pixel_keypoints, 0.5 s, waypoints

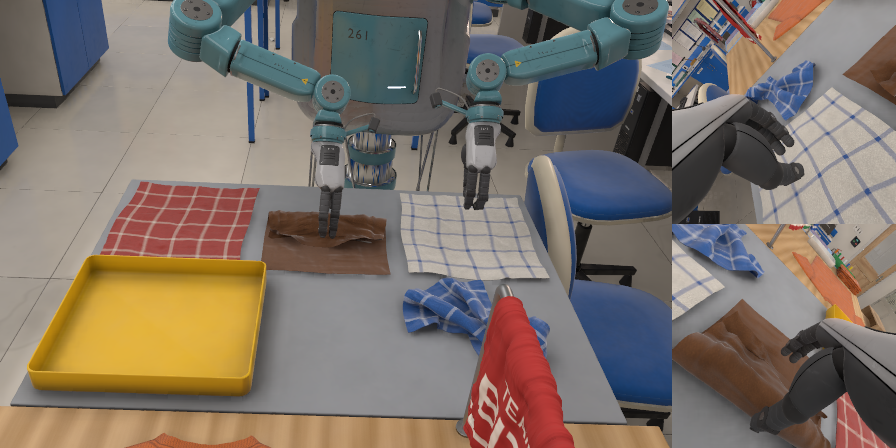R -10 -14 1160, -5 84 55, -5 54 -84, 83, tips 15 -2 124, 21 95 126, 4 96 125. L 247 -49 1147, -4 82 57, 1 -57 82, 23, tips 15 -28 124, 21 -66 125, 4 -66 125. Base. Camera 685, 5 -83 -56

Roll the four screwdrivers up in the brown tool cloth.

R496421510496481510492527512t500501500i500499500m500500500 L643372500629449502633469498t500501500i500500500m500499500 B500500500
